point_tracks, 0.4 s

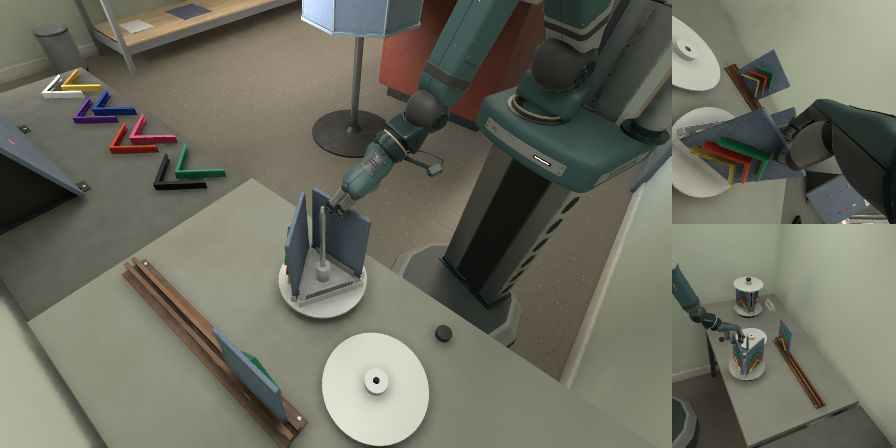R 10 -29 686, -44 53 73, -60 42 -68, 3, tips 15 37 124, 21 54 125, 5 56 125. Base. Camera 706, 3 -66 -75
0: (371.8, 169.0, 0.599)
1: (343.5, 205.8, 0.694)
2: (336.5, 210.4, 0.678)
3: (0.015, 0.037, 0.124)
4: (0.021, 0.054, 0.125)
5: (0.005, 0.056, 0.125)
base: (0.000, 0.000, 0.000)

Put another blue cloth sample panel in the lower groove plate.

0: (372.0, 169.8, 0.602)
1: (342.5, 206.7, 0.694)
2: (336.4, 210.6, 0.681)
3: (0.016, 0.054, 0.118)
4: (0.020, 0.042, 0.120)
5: (0.004, 0.050, 0.122)
